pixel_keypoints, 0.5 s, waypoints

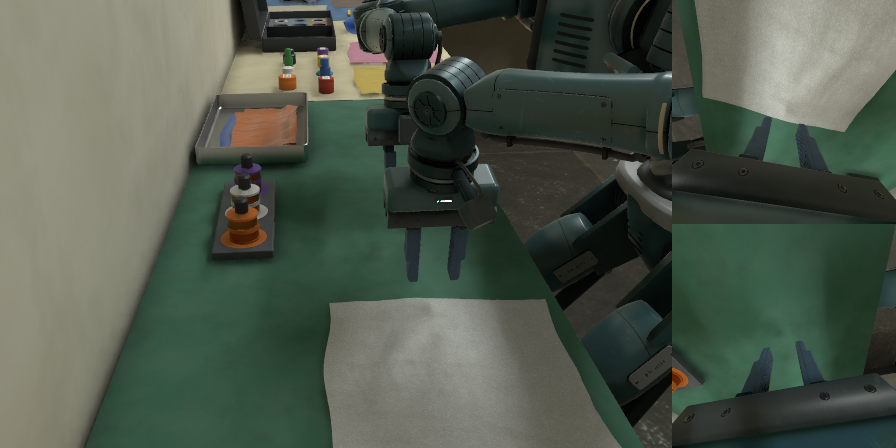R 99 -40 958, 3 96 29, 100 -4 3, 33. L 108 48 776, 2 80 60, -100 4 -3, 35. Base. Camera 449, -1 -89 -45

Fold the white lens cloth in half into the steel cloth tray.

R570324500 L603428500 B500584500
